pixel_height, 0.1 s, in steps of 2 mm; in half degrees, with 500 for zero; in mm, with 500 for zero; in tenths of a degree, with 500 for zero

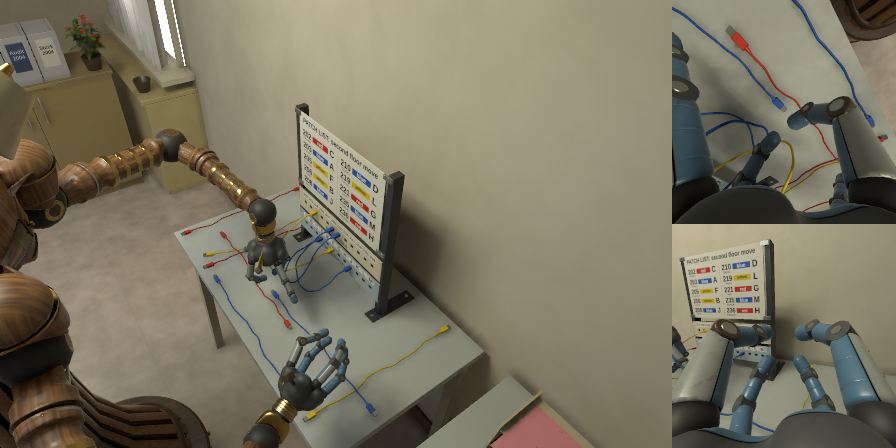R 8 1006 697, 58 -26 77, 68 68 -28, 50, tips 0 -35 179, 34 0 179, 0 35 179, -35 0 179. L -206 1162 1069, -1 100 0, -77 -1 -63, 21, tips 0 20 163, 146 0 158, 0 -20 163, -146 0 158. Base. Camera 2049, 1 65 76, 100 -2 0

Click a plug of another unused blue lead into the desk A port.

R349357523500504500499t500500500i500500500r500500500 L269283425500500499501t500500499i499500500m499500500r500500500 B500500500
